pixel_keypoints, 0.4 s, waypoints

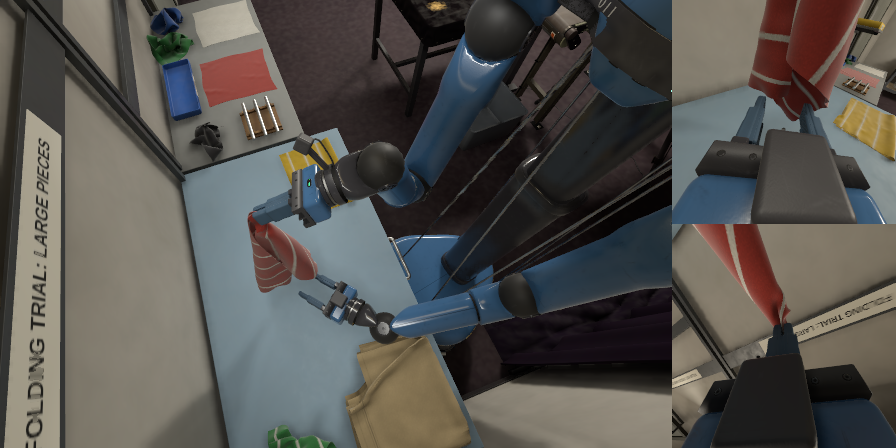R -130 -17 564, -90 33 27, 9 75 -65, 3. L -71 166 855, -86 -40 33, 50 -80 33, 51. Base. Camera 1826, -4 -41 -91

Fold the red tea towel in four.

R486448500427480497426489503 L506619504475571504461604504 B500500500
